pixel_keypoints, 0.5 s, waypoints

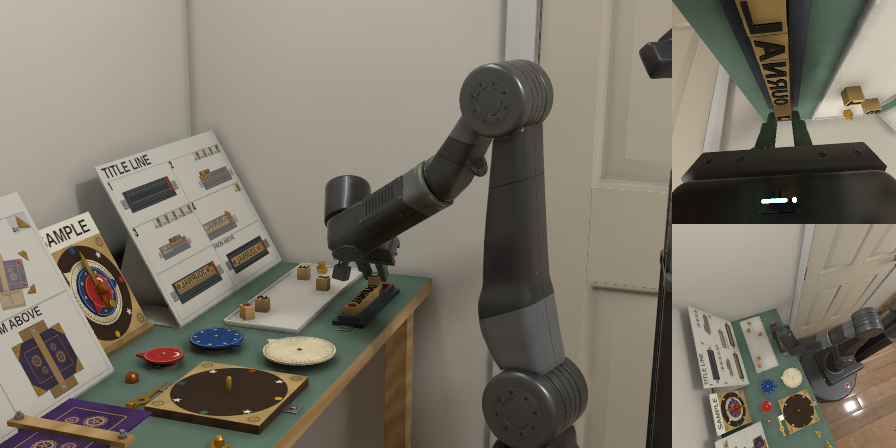R 72 89 1802, 24 55 80, -94 -9 34, 21. Base. Camera 584, 0 -97 -25

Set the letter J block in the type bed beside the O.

R524531501553586499524582502 B500500500
